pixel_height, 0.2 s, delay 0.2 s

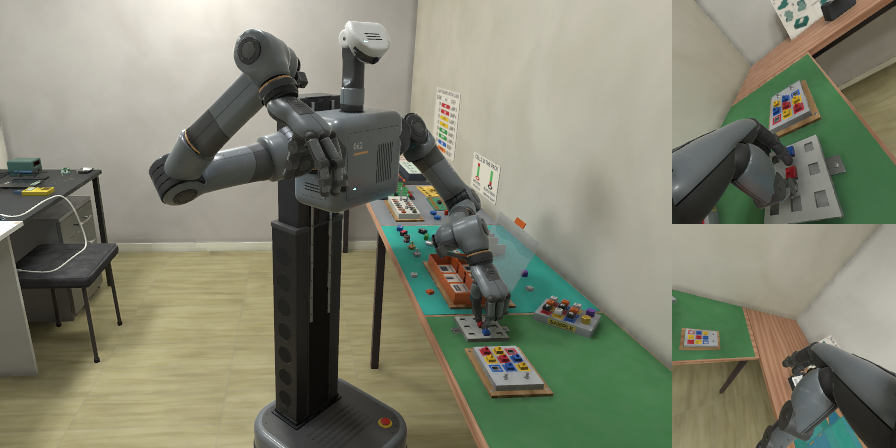R -34 210 807, 0 100 0, 74 0 -67, 96, tips 17 -13 122, 29 106 123, 6 107 125, -18 107 121. L 372 617 1050, 0 100 0, -38 0 92, 7, tips 17 -29 123, 25 -62 125, 6 -43 74, -13 -40 67. Base. Camera 644, 1 34 94, 100 -2 0

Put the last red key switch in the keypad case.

R312178434 L483320026500500500495t500496500i500501500m500500500r500500500 B500500500
